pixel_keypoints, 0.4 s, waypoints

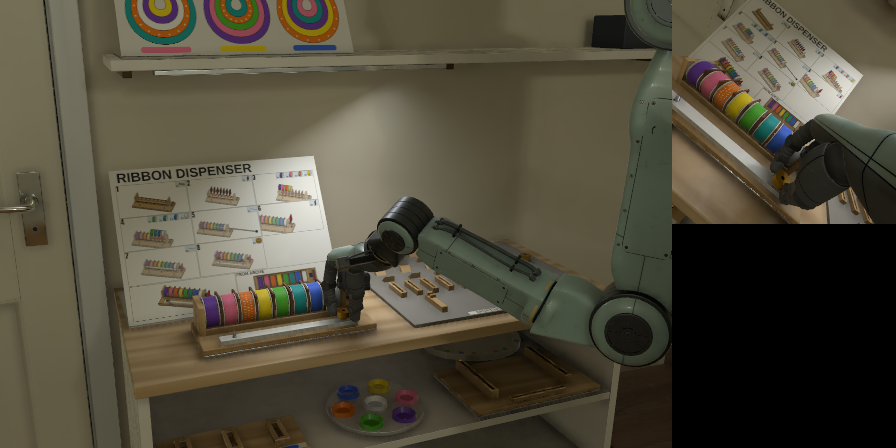R 14 153 1251, -9 89 45, -44 -45 78, 0, tips 5 41 149, 34 68 150, 8 53 84, -13 50 75. Base. Camera 542, 0 -96 -28

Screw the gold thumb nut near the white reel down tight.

R513539500508628502504622499t515506497i492495497m500500500r500500500 B500500500
